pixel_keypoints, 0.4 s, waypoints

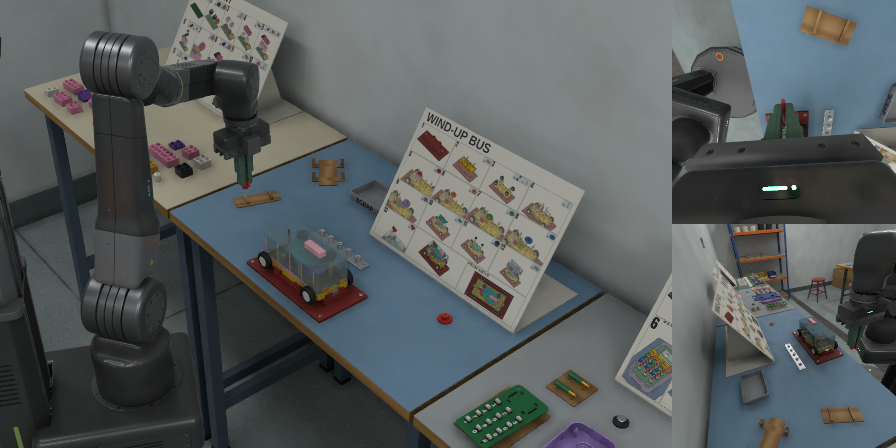R -191 -96 1958, 0 83 56, 78 -35 52, 5. Base. Camera 1980, 0 -82 -57

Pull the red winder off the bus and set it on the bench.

R400403535401476535407472533 B500500500
